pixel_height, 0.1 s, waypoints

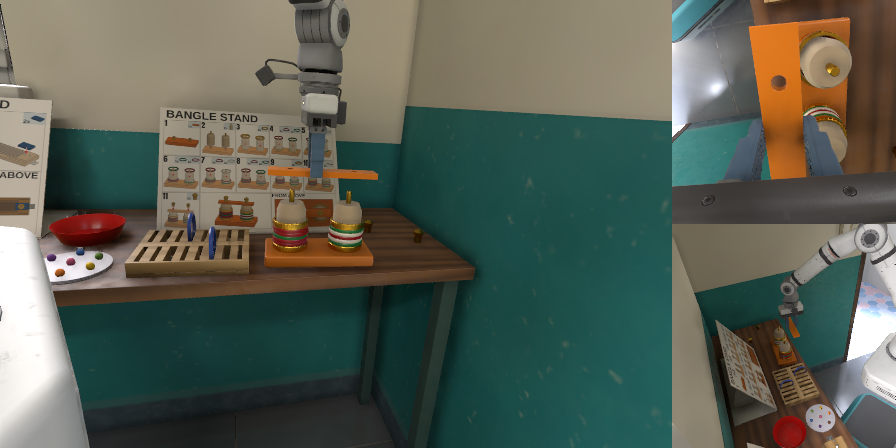R -29 109 625, 0 100 0, -17 0 99, 31. Base. Camera 302, 2 32 95, 100 -7 0

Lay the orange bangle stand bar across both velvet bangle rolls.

R314169184500502500492 B500500500
